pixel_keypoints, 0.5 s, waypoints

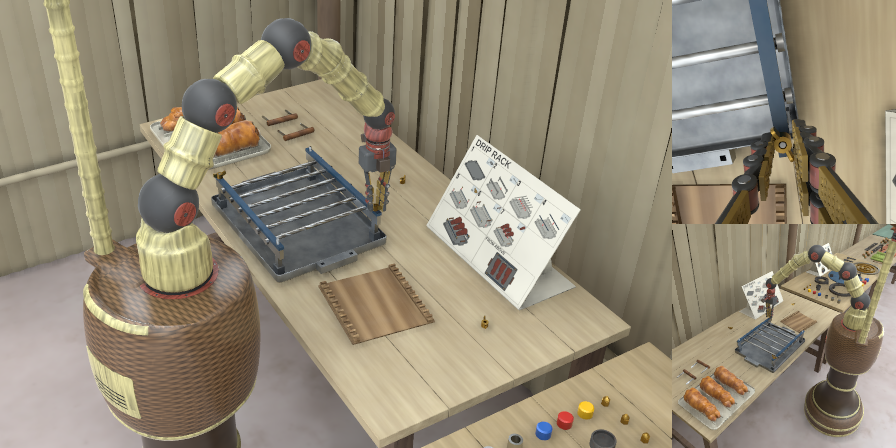R 110 -58 2365, 0 81 58, 92 -23 32, 18. Base. Camera 1462, 0 -81 -58

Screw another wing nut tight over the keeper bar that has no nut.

R539412500529470499548464501 B500500500
